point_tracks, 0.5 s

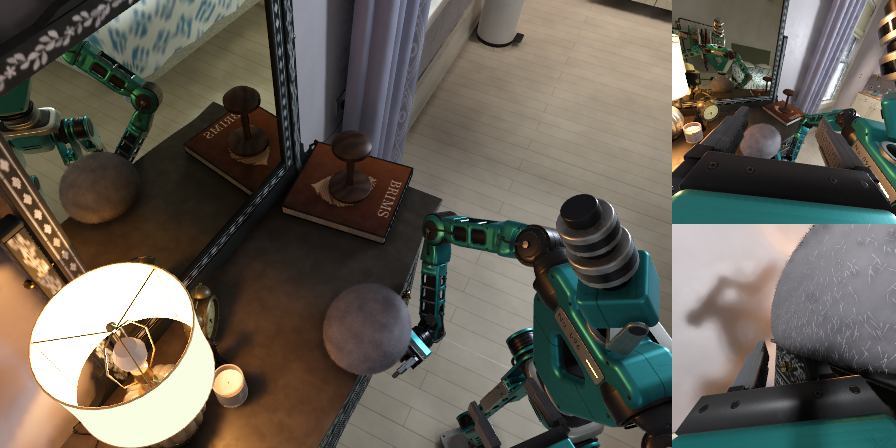R 136 349 1405, -61 26 -75, -64 -72 27, 46. L 268 281 899, -36 -70 61, 93 -30 21, 94. Camera 1326, 1 -60 -80
0: (413.7, 342.3, 1.495)
1: (398.3, 372.9, 1.396)
2: (380.8, 352.3, 1.414)
10: (547.5, 471.5, 0.825)
11: (533.3, 385.6, 0.911)
12: (471.3, 411.8, 0.887)

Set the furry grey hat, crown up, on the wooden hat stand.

0: (410.2, 344.6, 1.477)
1: (394.3, 375.8, 1.379)
2: (376.7, 354.9, 1.396)
